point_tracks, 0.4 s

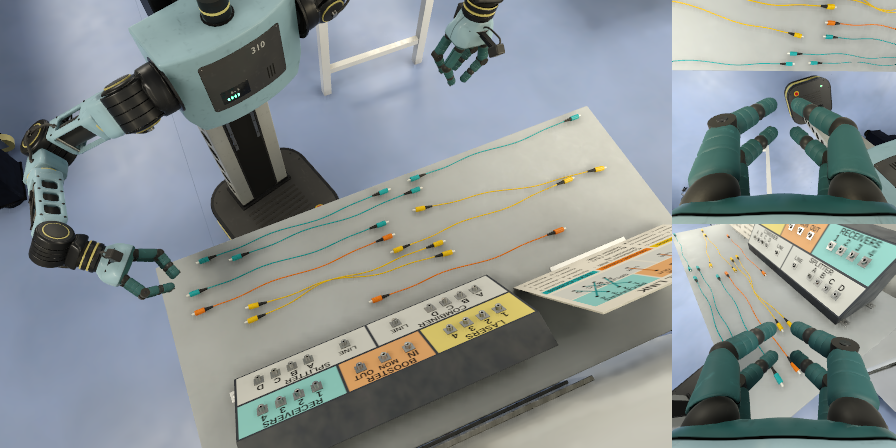R -343 115 947, 86 35 37, -20 90 -38, 14, tips 19 -15 131, 19 15 131, -19 15 131, -19 -15 131. L 242 -312 945, -9 51 86, -92 29 -27, 13, tips 19 15 131, 19 -15 131, -19 -15 131, -19 15 131. Base. Camera 1075, -3 -39 -92
0: (106.9, 260.3, 0.902)
1: (170.6, 271.2, 0.953)
2: (165.1, 286.7, 0.940)
3: (0.019, -0.015, 0.131)
4: (0.019, 0.015, 0.131)
5: (-0.019, 0.015, 0.131)
6: (-0.019, -0.015, 0.131)
10: (473.4, 18.7, 0.842)
11: (446.1, 72.4, 0.940)
12: (459.9, 69.0, 0.949)
13: (0.019, 0.015, 0.131)
14: (0.019, -0.015, 0.131)
15: (-0.019, -0.015, 0.131)
16: (-0.019, 0.015, 0.131)
base: (0.000, 0.000, 0.000)

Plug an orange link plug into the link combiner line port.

0: (107.1, 260.2, 0.902)
1: (170.8, 271.2, 0.953)
2: (165.3, 286.5, 0.940)
10: (466.0, 39.3, 0.933)
11: (435.1, 93.0, 0.997)
12: (449.3, 96.9, 1.004)
